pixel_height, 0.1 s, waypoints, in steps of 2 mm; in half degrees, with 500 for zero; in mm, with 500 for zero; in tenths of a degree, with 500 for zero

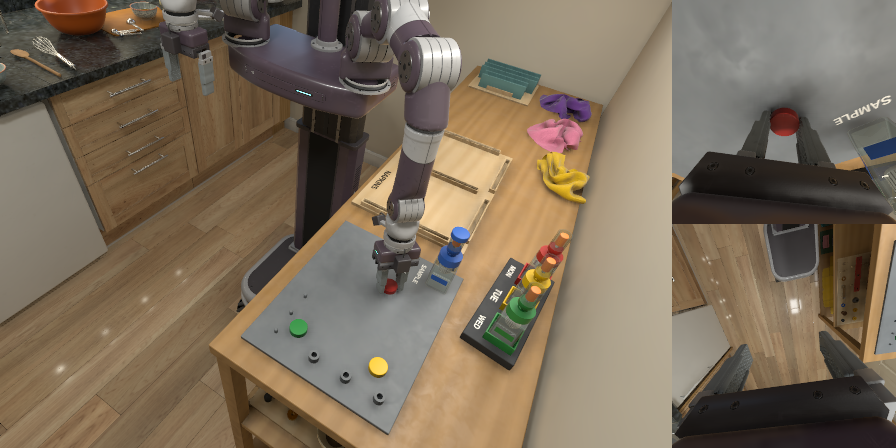R -292 445 897, 0 100 0, 85 0 -52, 94. L 207 753 583, 4 99 -15, 97 0 23, 38. Base. Camera 1641, 7 69 72, 99 -10 0

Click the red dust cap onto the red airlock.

R190080598500500500500 L392276459499499500486 B500500500
